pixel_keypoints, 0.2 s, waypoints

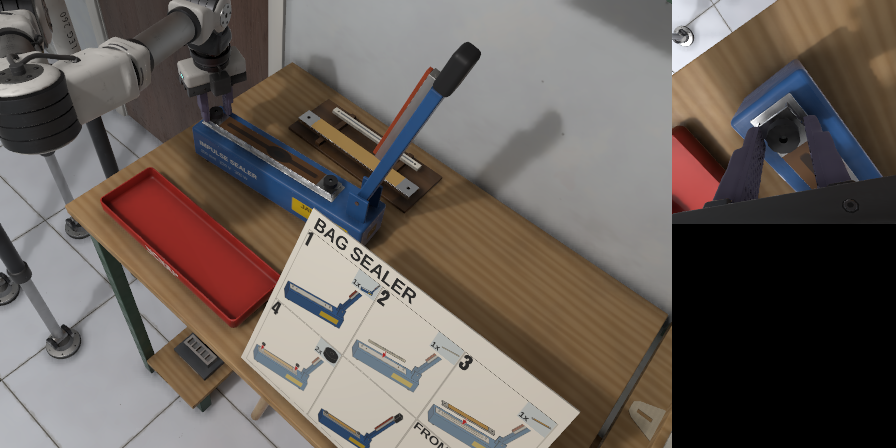R -229 -217 1143, -9 58 81, 86 -36 36, 34. Base. Camera 1725, 9 -59 -81

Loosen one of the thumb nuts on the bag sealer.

R376255500375331506385329494 B500500500
